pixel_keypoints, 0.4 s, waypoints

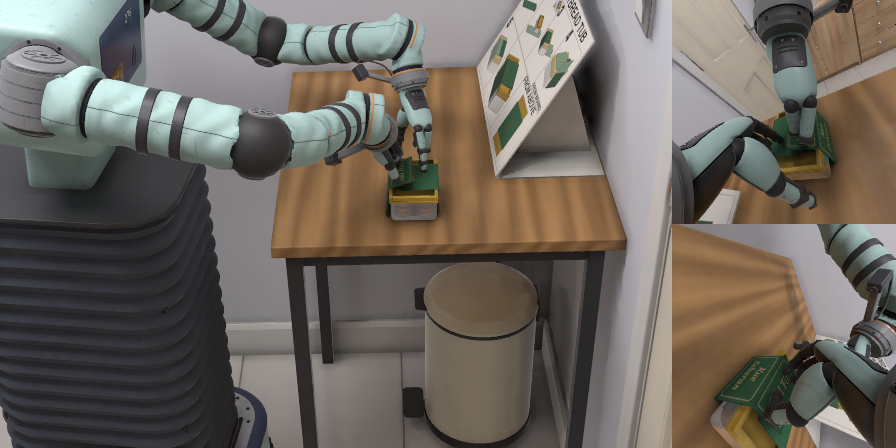R 107 -86 1851, 42 75 51, 4 -58 81, 15, tips 14 20 91, 14 58 92, 5 37 63. L 131 -120 1890, -9 85 52, -46 -49 74, 51, tips 13 4 105, 12 -82 105, 5 -37 63. Base. Camera 1868, -5 -81 -58

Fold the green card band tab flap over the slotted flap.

R531334498t500500500i500501500m500499500 L582303500562382501585411499t501500499i500501500m501500500 B500500500
